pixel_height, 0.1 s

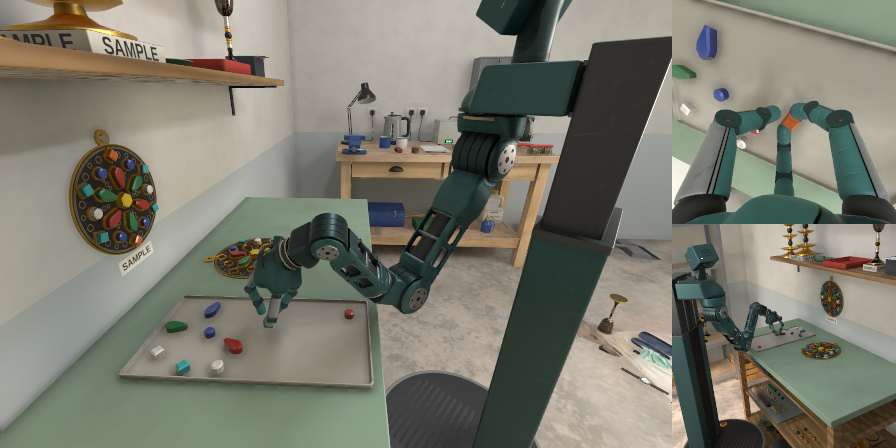R -144 427 512, -29 95 10, 90 31 -30, 17, tips 0 -14 150, 15 9 152, -16 9 151. Base. Camera 478, 0 40 92, 100 0 0

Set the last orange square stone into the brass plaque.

R256295056500505500485t500500500i494497497m506497497 B500500500
